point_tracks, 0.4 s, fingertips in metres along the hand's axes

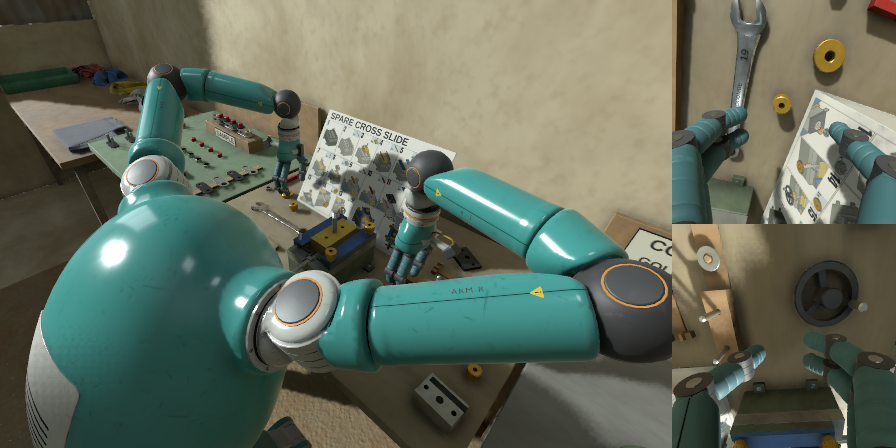R 144 105 680, -2 80 60, -71 42 -57, 34, tips 0 -26 146, 12 26 146, -12 25 146. L -129 -119 1008, -2 79 61, 49 -53 70, 76, tips 0 52 146, 12 -42 147, -12 -41 146. Base. Camera 1453, 2 -79 -61
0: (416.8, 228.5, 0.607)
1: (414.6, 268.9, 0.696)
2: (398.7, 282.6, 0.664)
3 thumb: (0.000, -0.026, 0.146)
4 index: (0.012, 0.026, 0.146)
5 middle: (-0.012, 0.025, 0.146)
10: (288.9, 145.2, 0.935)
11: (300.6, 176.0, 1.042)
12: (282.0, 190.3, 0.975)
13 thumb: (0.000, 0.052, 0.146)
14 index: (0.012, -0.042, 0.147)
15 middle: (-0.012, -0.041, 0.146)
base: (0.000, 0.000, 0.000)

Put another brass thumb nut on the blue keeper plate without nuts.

0: (467.2, 275.7, 0.566)
1: (449.1, 308.8, 0.660)
2: (453.2, 332.6, 0.617)
10: (289.5, 154.9, 0.952)
11: (298.4, 186.3, 1.049)
12: (285.6, 196.5, 1.002)
13 thumb: (0.000, 0.037, 0.146)
14 index: (0.012, -0.027, 0.147)
15 middle: (-0.012, -0.026, 0.146)
